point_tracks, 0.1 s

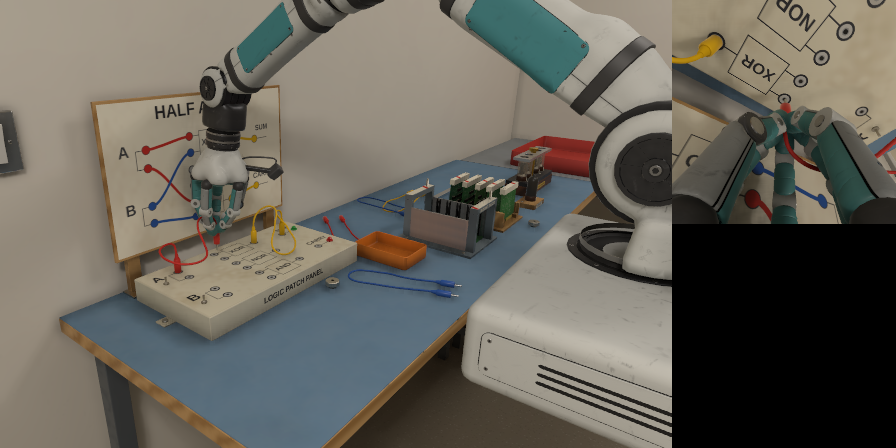R -221 1 951, -13 93 35, -82 10 -57, 5, tips 0 -5 147, 7 1 145, 7 13 149, -7 11 149, -9 1 145. Base. Camera 440, 1 -94 -35
0: (220.8, 161.9, 0.909)
1: (223.7, 223.0, 0.958)
2: (210.8, 224.4, 0.944)
3: (0.000, -0.005, 0.147)
4: (0.007, 0.001, 0.145)
5: (0.007, 0.013, 0.149)
6: (-0.007, 0.011, 0.149)
7: (-0.009, 0.001, 0.145)
base: (0.000, 0.000, 0.000)

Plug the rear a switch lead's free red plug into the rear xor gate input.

0: (220.0, 163.0, 0.909)
1: (221.6, 224.2, 0.957)
2: (211.5, 225.3, 0.946)
3: (0.000, 0.005, 0.142)
4: (-0.008, 0.002, 0.135)
5: (0.005, 0.007, 0.147)
6: (-0.003, 0.003, 0.145)
7: (0.005, 0.004, 0.136)
